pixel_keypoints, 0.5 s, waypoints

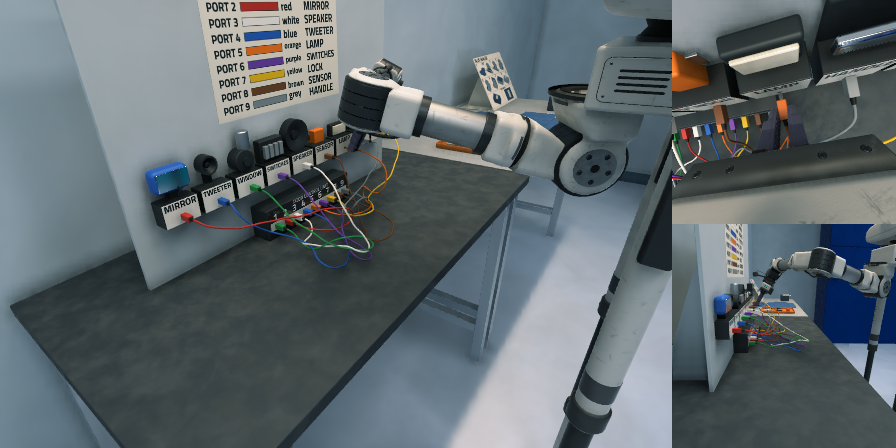R 53 -227 1136, -33 66 68, 62 -39 68, 12. Base. Camera 497, -4 -88 -47

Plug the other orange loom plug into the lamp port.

R528329509510382512514379504 B500500500
